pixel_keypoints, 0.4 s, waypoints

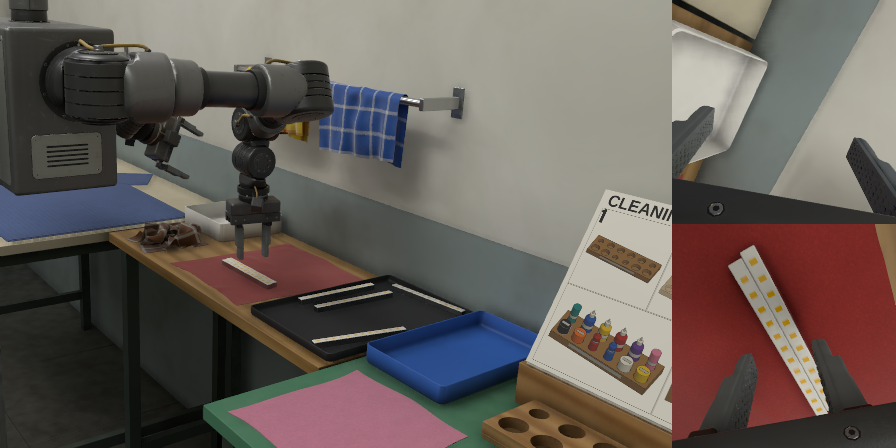R -184 62 1725, -4 95 30, -91 9 -40, 46. L -378 -181 2037, 59 34 73, 27 -94 22, 110. Base. Camera 598, 5 -96 -27

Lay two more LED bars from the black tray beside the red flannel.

R436467478453546473419546487 L320366500 B500500500
